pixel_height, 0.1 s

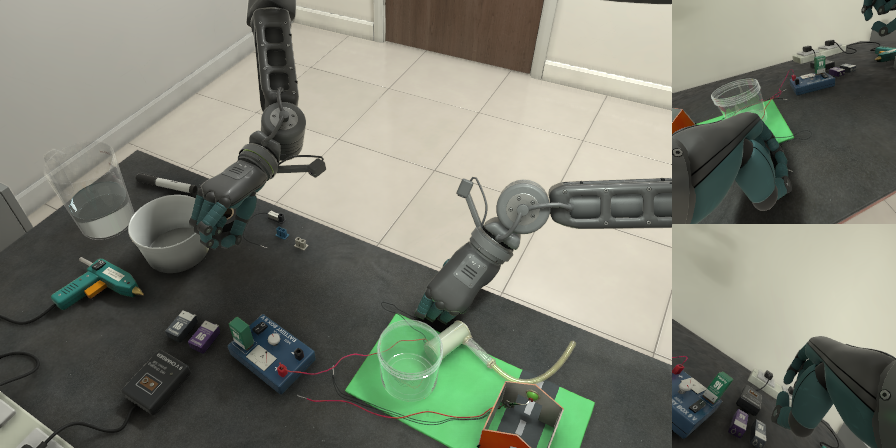R -220 615 578, -36 74 -57, -38 -67 -63, 5, tips 18 32 106, 18 61 108, 6 43 74, -10 40 66. L 93 744 556, -31 93 20, 58 1 82, 0, tips 16 -40 105, 19 -51 108, 6 -44 66, -10 -41 59. Base. Camera 740, -5 70 71, 100 7 0

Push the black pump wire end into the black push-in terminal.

R216249125500500500501t500500500i500500500m500500500r500500500 L427306000500500500500t502495498i502507496m500500500r500499499 B500500500
